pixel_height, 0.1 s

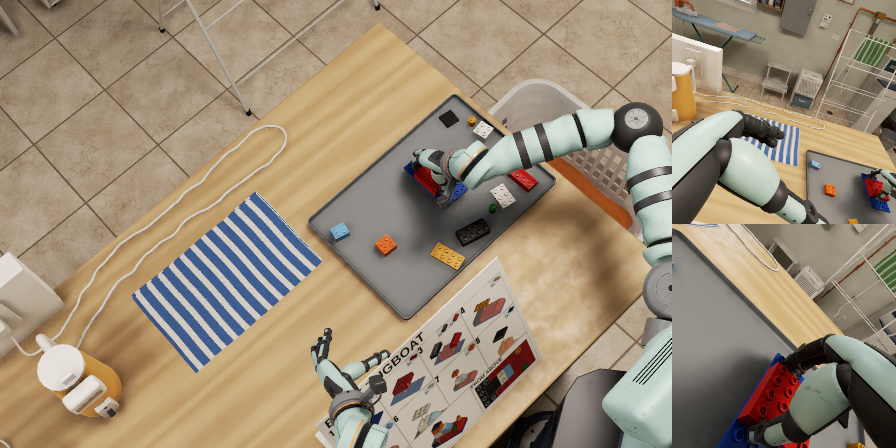R 68 1651 802, -3 100 -2, -66 0 75, 58, tips 12 2 104, 17 73 105, 3 73 105. L -72 1339 367, 43 53 74, 90 -19 -39, 81, tips 13 10 103, 18 -89 104, 3 -90 105. Base. Camera 1701, -7 92 39, 100 8 0

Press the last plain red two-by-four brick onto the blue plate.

R428178041501513499485t501525498i500484499m500491499 L354344362i500500500m500500500 B500500500
